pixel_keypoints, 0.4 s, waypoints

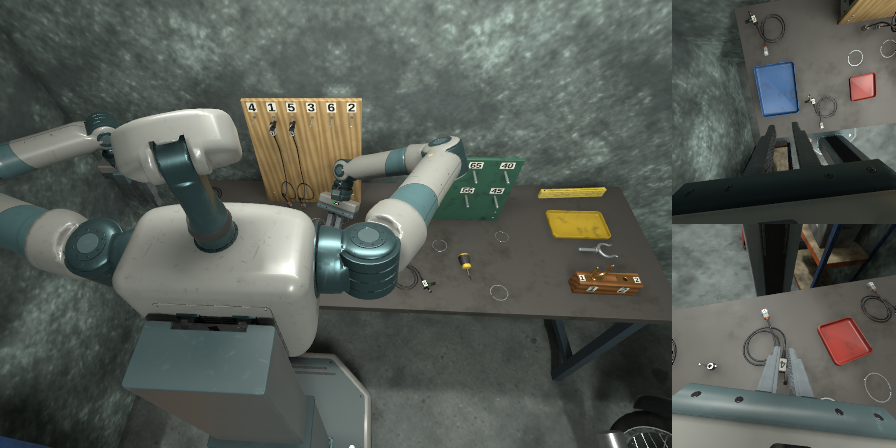R -24 68 1292, -23 92 33, -89 -33 31, 14. L -536 -64 1113, 5 61 79, 100 2 -7, 30. Base. Camera 1131, -5 -60 -80

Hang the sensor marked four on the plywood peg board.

R496445371490499395485494396 L296422499323466500308466499 B500500500
